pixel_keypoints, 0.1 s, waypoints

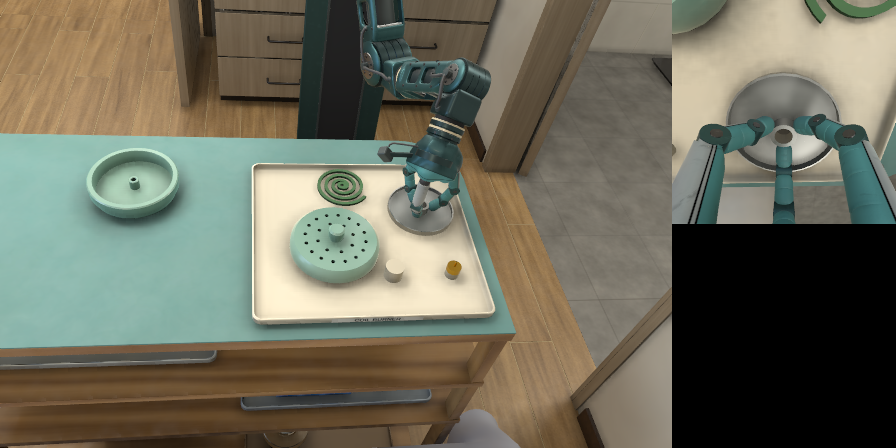R 162 -39 1088, -10 66 74, 44 -64 63, 25, tips 0 -21 153, 18 10 152, -19 11 153. Base. Camera 1609, 10 -66 -74

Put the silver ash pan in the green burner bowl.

R599397500582475505586461495t500508497i491494496m510495496 B500500500
